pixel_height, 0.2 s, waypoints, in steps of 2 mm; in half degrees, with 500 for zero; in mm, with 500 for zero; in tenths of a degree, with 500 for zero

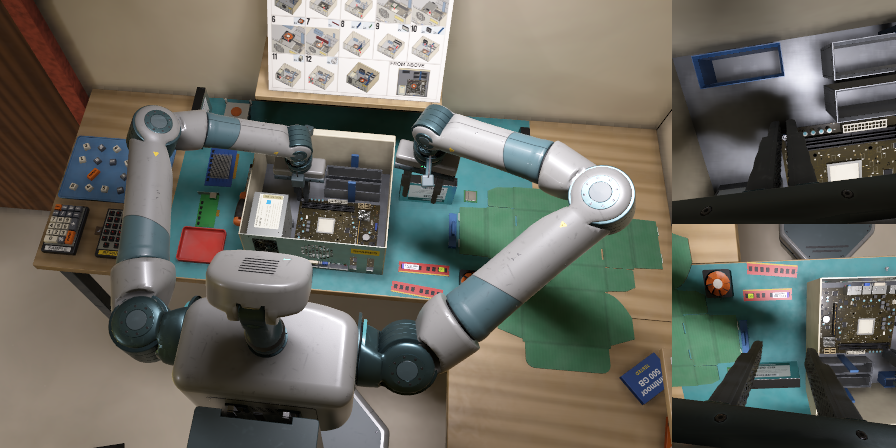R 179 1274 724, 0 100 0, -96 0 28, 55. L -109 1527 863, 0 100 1, 99 0 -11, 8. Base. Camera 2401, -1 89 45, 100 1 0

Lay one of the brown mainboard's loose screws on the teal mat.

R419192564500500500500 L302194439500500500493 B500500500
